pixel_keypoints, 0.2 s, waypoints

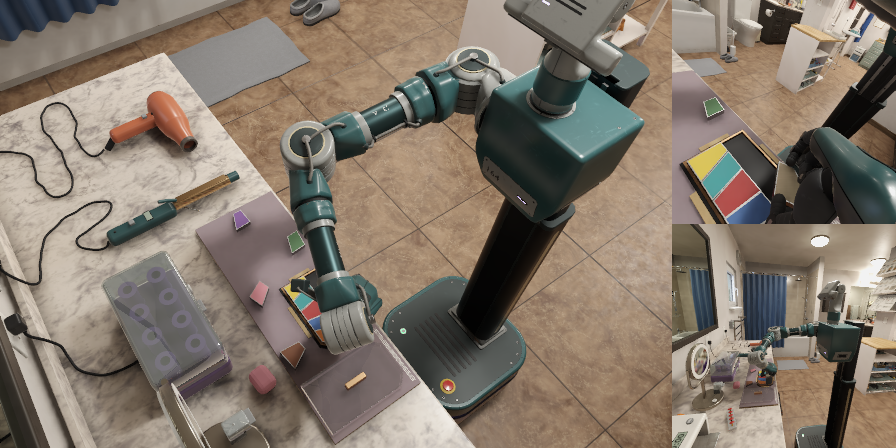R 10 161 1092, -27 40 88, 54 -69 48, 23, tips 17 20 107, 17 72 108, 7 45 63, -10 43 56, -22 42 51. Base. Camera 1047, 1 -57 -82

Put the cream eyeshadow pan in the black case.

R526605495505634503515621494t500515495i502486494m500500500r500500500l500500500 B500500500
